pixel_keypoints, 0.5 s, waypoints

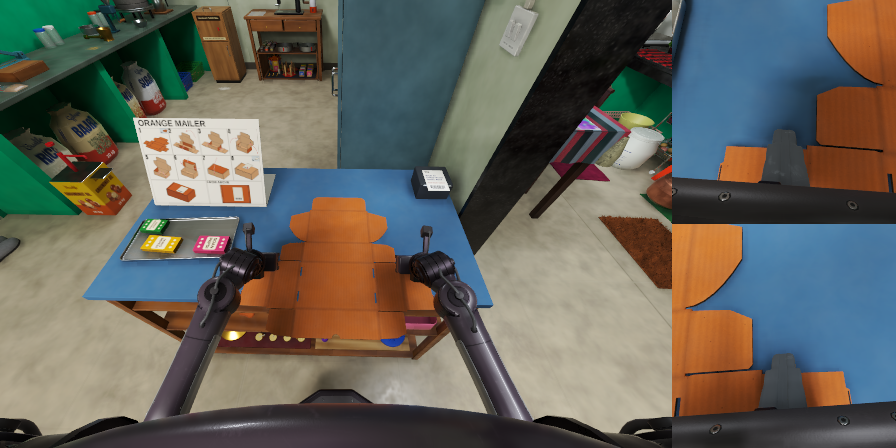R 219 115 748, 1 7 100, 100 1 -1, 0. L -211 107 753, 2 7 100, 100 1 -2, 0. Base. Head 0 50. Camera 1464, 0 -64 -77

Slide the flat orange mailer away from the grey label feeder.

R584570479566563483576564482 L415565479434559482425559482 B500500500
